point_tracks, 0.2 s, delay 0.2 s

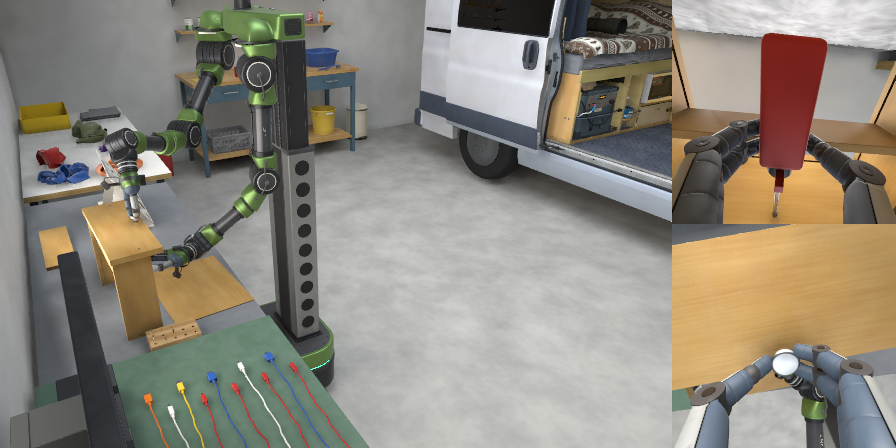R -651 -30 1743, -5 88 47, -47 -44 77, 20, tips 0 -19 144, 12 18 145, -12 18 145. L -651 134 1822, -84 15 -52, 54 35 -77, 35, tips 0 25 144, 12 -26 146, -12 -27 146. Base. Camera 1045, -1 -90 -43
0: (128.9, 179.8, 1.686)
1: (135.0, 216.5, 1.728)
2: (132.8, 211.2, 1.758)
3: (0.000, -0.019, 0.144)
4: (0.012, 0.018, 0.145)
5: (-0.012, 0.018, 0.145)
10: (177.7, 256.1, 1.884)
11: (144.6, 265.9, 1.801)
12: (140.4, 259.2, 1.842)
13: (0.000, 0.025, 0.144)
14: (0.012, -0.026, 0.146)
15: (-0.012, -0.027, 0.146)
base: (0.000, 0.000, 0.000)

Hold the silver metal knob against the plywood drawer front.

0: (129.5, 181.5, 1.689)
1: (135.2, 217.0, 1.737)
2: (133.8, 213.6, 1.757)
3: (0.000, 0.021, 0.120)
4: (0.012, -0.016, 0.126)
5: (-0.012, -0.016, 0.127)
10: (177.6, 255.5, 1.883)
11: (143.9, 264.4, 1.805)
12: (140.8, 259.5, 1.836)
13: (0.000, -0.016, 0.120)
14: (0.012, 0.009, 0.130)
15: (-0.012, 0.009, 0.130)
